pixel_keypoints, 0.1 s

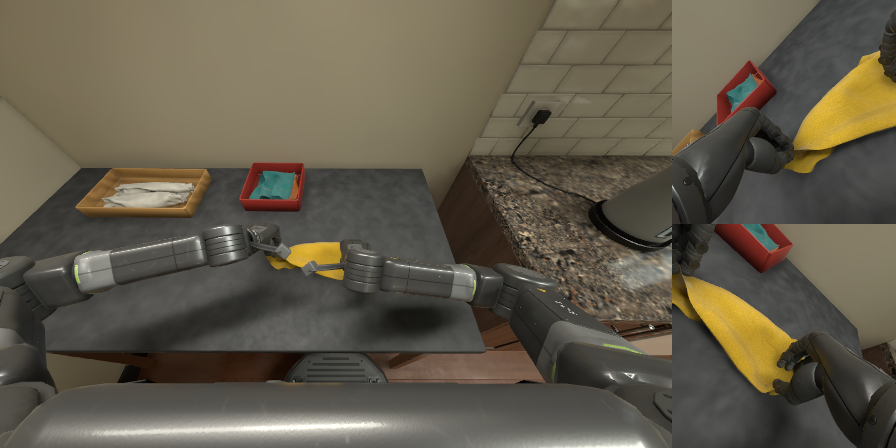R 32 119 630, 0 60 80, -3 -80 60, 20, tips 15 31 124, 21 65 126, 4 67 126, -14 68 122, -29 70 110. L -172 77 635, 0 61 80, -17 78 -60, 0, tips 14 -39 124, 21 -50 126, 2 -49 126, -13 -47 122, -28 -49 109. Base. Head 0 53. Camera 594, 0 -60 -80

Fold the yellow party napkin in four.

R512525488511574481510545499t500489501i500508499m500506499r501505500l501504499 L428501500437546496440533504t506465482i498522489m503511494r500499500l500500500
